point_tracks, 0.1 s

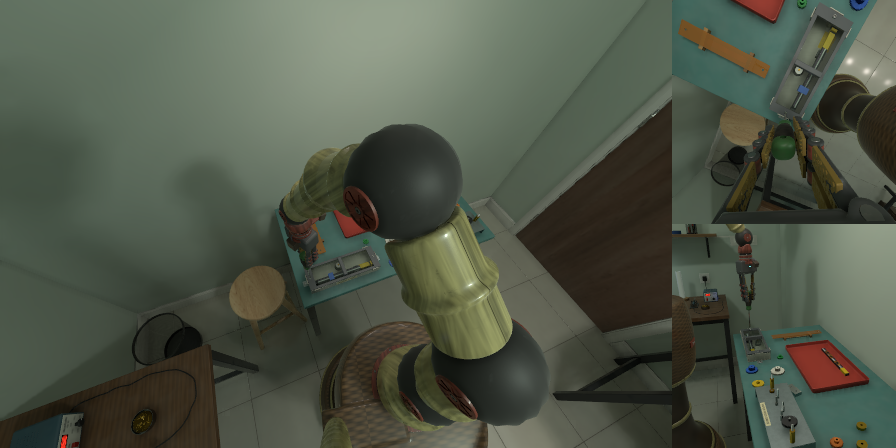R -99 112 861, 0 54 84, 76 55 -35, 31. Base. Camera 1745, 0 -55 -83
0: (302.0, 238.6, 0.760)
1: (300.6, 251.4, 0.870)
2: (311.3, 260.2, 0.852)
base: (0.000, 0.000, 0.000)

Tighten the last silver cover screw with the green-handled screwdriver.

0: (302.7, 239.5, 0.761)
1: (304.6, 254.3, 0.867)
2: (308.1, 258.9, 0.857)
